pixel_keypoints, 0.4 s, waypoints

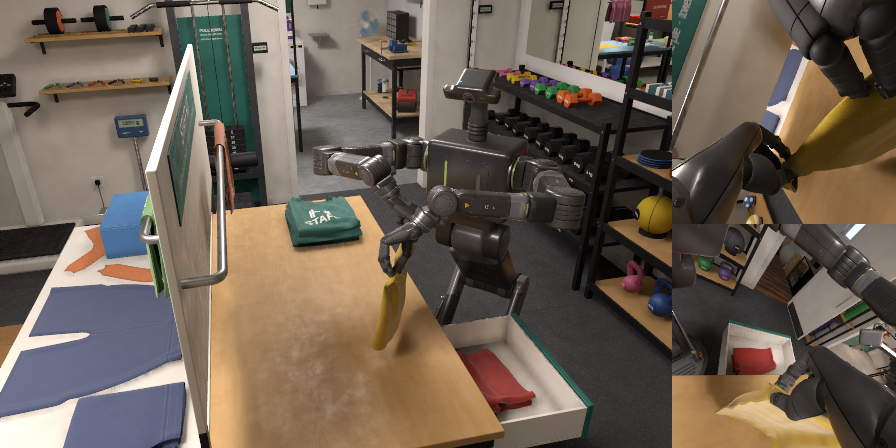R 211 42 1565, 0 93 37, 92 14 -36, 3, tips 19 34 125, 21 52 126, 9 52 126, -13 48 122, -28 49 109. L 150 122 1409, -8 99 13, 97 11 -22, 2, tips 13 -37 125, 23 -55 125, 1 -53 126, -13 -47 122, -27 -49 110. Base. Camera 1837, -3 -90 -44

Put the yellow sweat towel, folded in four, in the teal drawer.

R574461500570519499574520501t500538481i497477489m497487493r501499500l500499500 L561500500559569500554568499t507463481i497517492m504513493r500499500l500500500 B492494635
